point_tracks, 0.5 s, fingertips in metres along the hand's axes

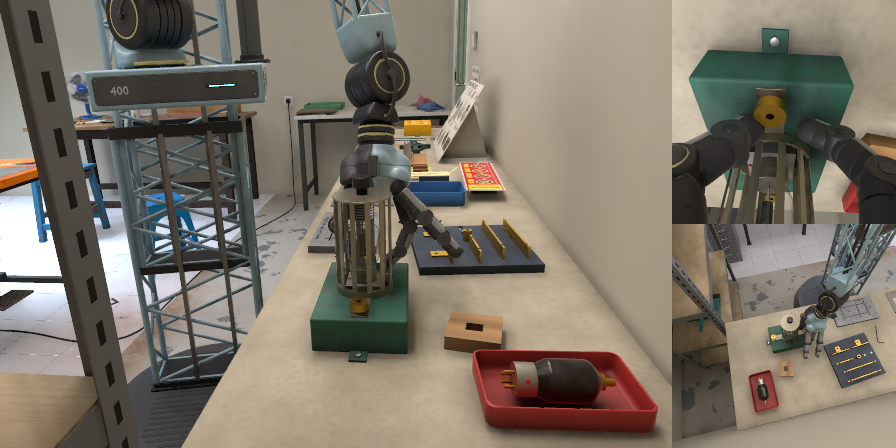R 62 49 816, -1 100 1, 99 1 -15, 26, tips 0 -28 176, 30 125 157, 0 21 177, -30 124 158. Base. Camera 380, -5 -95 -31
0: (374.6, 178.9, 0.815)
1: (359.4, 253.4, 0.820)
2: (388.3, 254.0, 0.813)
3 thumb: (0.000, -0.028, 0.176)
4 index: (0.030, 0.125, 0.157)
5 middle: (0.000, 0.021, 0.177)
6 ring: (-0.030, 0.124, 0.158)
base: (0.000, 0.000, 0.000)

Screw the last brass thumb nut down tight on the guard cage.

0: (368.5, 174.3, 0.848)
1: (353.2, 246.1, 0.852)
2: (384.4, 246.2, 0.845)
4 index: (0.030, 0.124, 0.157)
5 middle: (0.000, 0.026, 0.178)
6 ring: (-0.030, 0.124, 0.157)
